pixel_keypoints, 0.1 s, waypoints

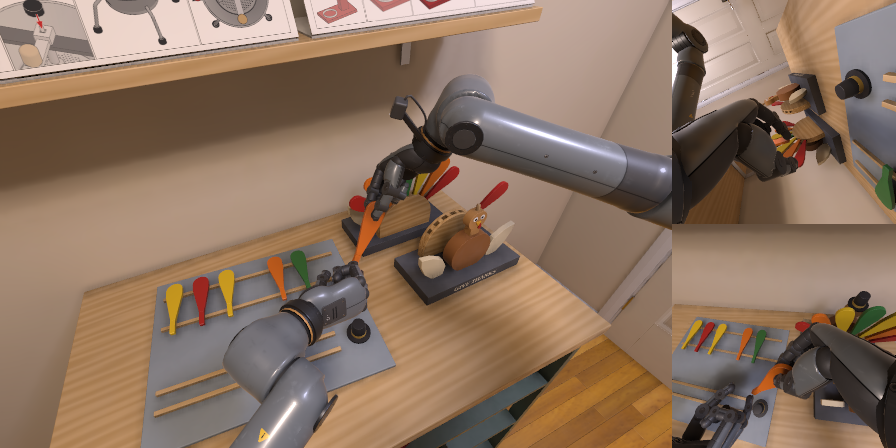R 70 -24 580, -39 90 18, -19 -27 94, 3, tips 17 35 123, 24 55 125, 6 55 124, -13 42 57. L 6 91 572, -6 -39 92, -100 8 -3, 16, tips 17 -24 124, 26 -69 125, 6 -44 73, -13 -41 64. Camera 592, -5 -76 -64

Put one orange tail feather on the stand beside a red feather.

R600363534570454550567450539t502513496i500494498m500495498r500500500 L474624530462582534482576536t500500500i500500500m500500500r500500502
